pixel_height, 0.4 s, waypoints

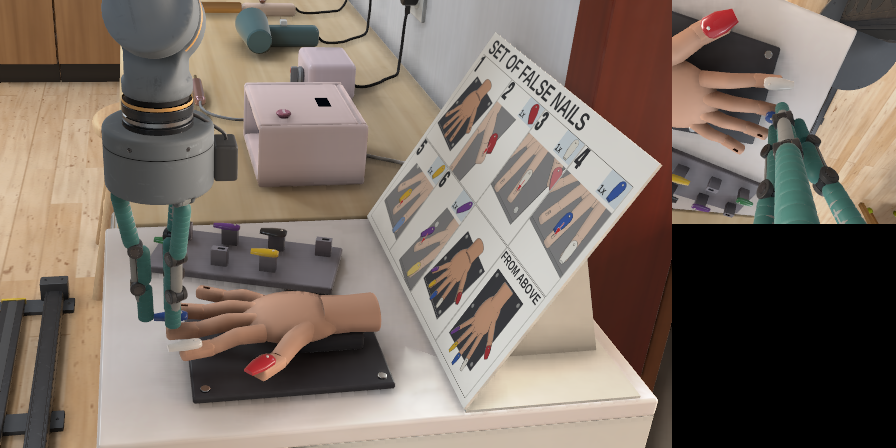R -143 506 777, 0 100 0, -31 0 -95, 18. Camera 574, 3 46 89, 100 -6 0

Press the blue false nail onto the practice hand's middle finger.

R162313061500500500491
